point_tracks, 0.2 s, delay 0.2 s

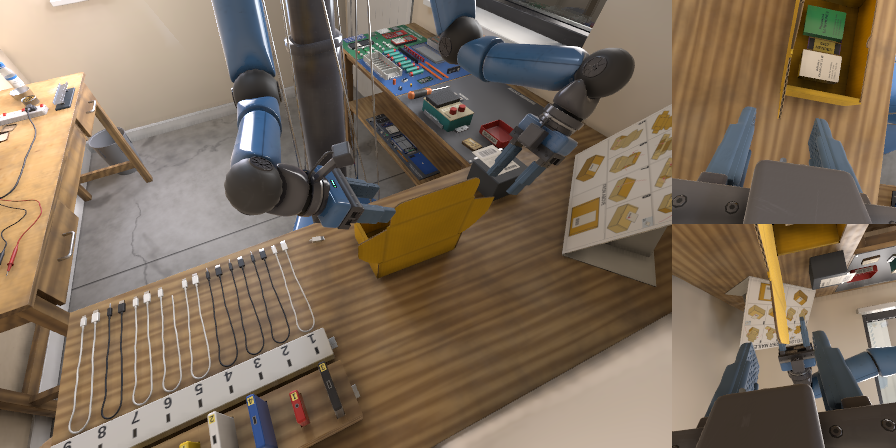R 73 -37 537, 82 6 57, -36 -72 59, 51. L 352 -93 638, -41 70 58, -37 -71 60, 50. Base. Camera 688, -6 -62 -78
0: (318.5, 194.2, 0.469)
1: (386.0, 215.9, 0.517)
2: (368.2, 188.4, 0.558)
10: (551.1, 127.6, 0.568)
11: (492.6, 168.4, 0.659)
12: (516.0, 189.4, 0.617)
base: (0.000, 0.000, 0.000)

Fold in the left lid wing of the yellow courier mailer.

0: (347.1, 201.9, 0.491)
1: (406.1, 217.7, 0.546)
2: (391.5, 194.7, 0.576)
10: (536.7, 145.0, 0.590)
11: (484.0, 184.1, 0.677)
12: (501.2, 200.7, 0.645)
